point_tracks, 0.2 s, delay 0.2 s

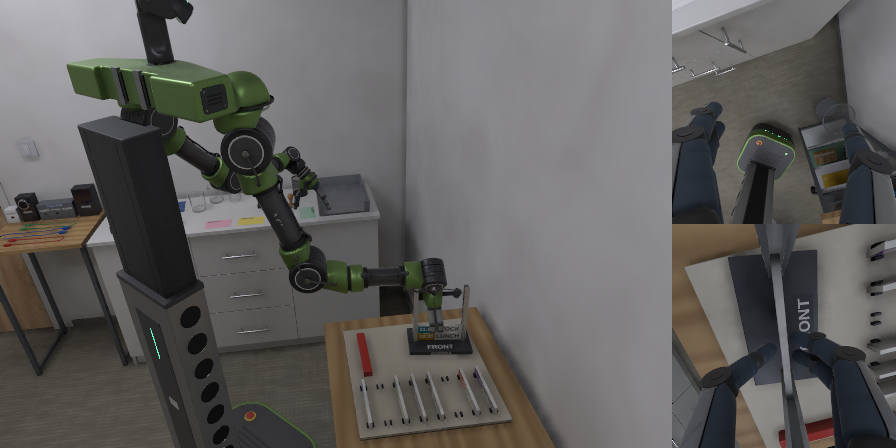R 307 314 1469, 16 91 39, -6 40 -92, 15, tips 0 -17 145, 12 16 147, -12 16 147. L -103 -77 2052, 11 85 51, 95 6 -30, 126, tips 0 75 145, 12 -74 147, -12 -74 147. Base. Camera 1870, -6 -88 -47
0: (431.1, 291.6, 1.423)
1: (433.6, 321.4, 1.485)
2: (435.2, 328.2, 1.453)
3: (0.000, -0.017, 0.145)
4: (0.012, 0.016, 0.147)
5: (-0.012, 0.016, 0.147)
10: (307.4, 180.1, 1.990)
11: (327.2, 205.9, 2.029)
12: (295.5, 204.2, 2.074)
13: (0.000, 0.075, 0.145)
14: (0.012, -0.074, 0.147)
15: (-0.012, -0.074, 0.147)
base: (0.000, 0.000, 0.000)

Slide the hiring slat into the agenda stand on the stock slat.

0: (433.6, 277.7, 1.380)
1: (438.2, 308.3, 1.443)
2: (438.9, 315.3, 1.412)
4: (0.012, 0.015, 0.147)
5: (-0.012, 0.015, 0.147)
10: (307.4, 180.1, 1.990)
11: (327.3, 206.0, 2.030)
12: (295.6, 204.2, 2.074)
